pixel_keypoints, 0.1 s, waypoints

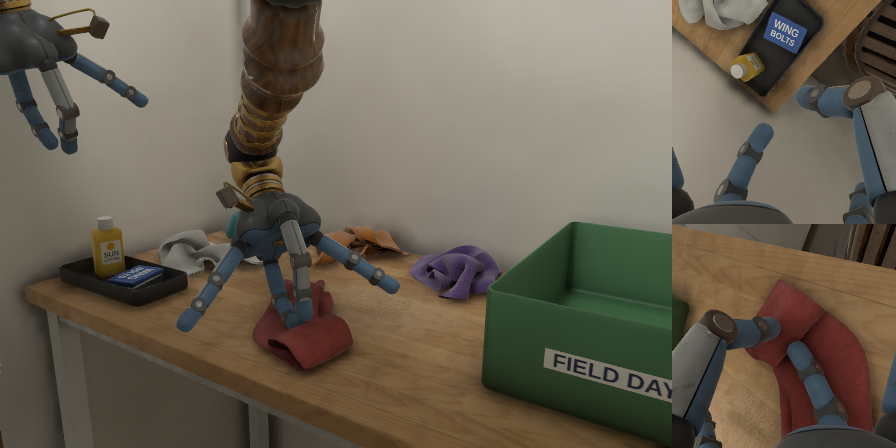R -48 119 740, 30 84 -45, -29 53 80, 19, tips 0 -19 179, 144 0 159, 0 19 179, -146 0 157. L -409 -124 828, 14 88 45, 75 20 -63, 41, tips 0 30 179, 146 0 158, 0 -30 179, -144 0 160. Base. Camera 339, 0 -97 -25

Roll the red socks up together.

R440516499466623498458641503t500500501i502500498m501500500r500500500 L192250499232377501215370498t500500500i500500500m500499500r497500497 B500500500
